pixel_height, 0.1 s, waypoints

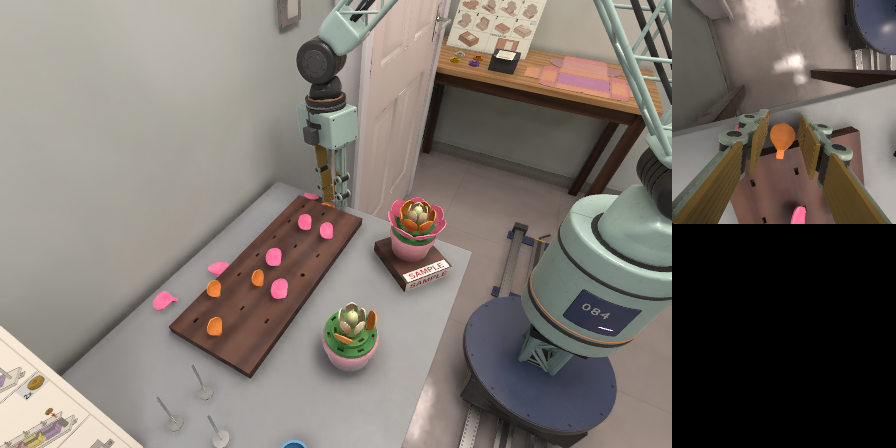R 10 607 752, 9 99 -10, 66 -14 -74, 40. Camera 636, 2 68 73, 100 -3 0

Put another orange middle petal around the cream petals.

R333195030500499500493
